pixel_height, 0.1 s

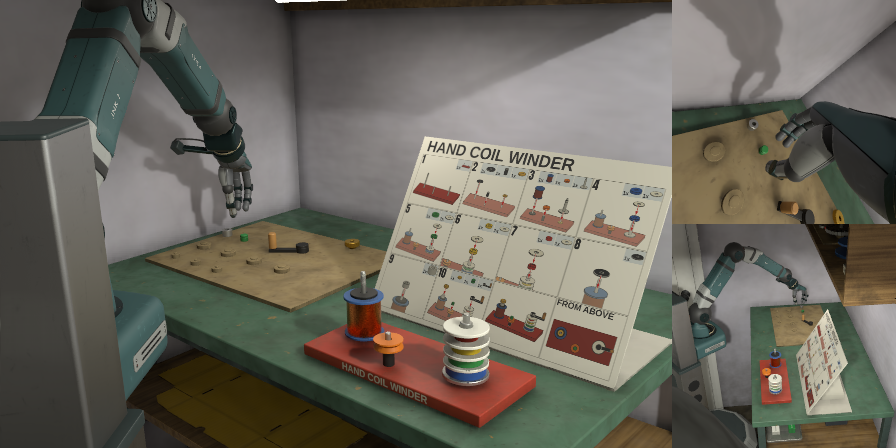R -218 406 1492, 0 100 -1, 24 1 97, 33, tips 15 23 125, 24 71 125, 6 71 126. Base. Camera 495, -1 29 96, 100 4 0

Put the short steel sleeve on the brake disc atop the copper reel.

R229207076500495500500t500500500i500500500m500501500 B500500500
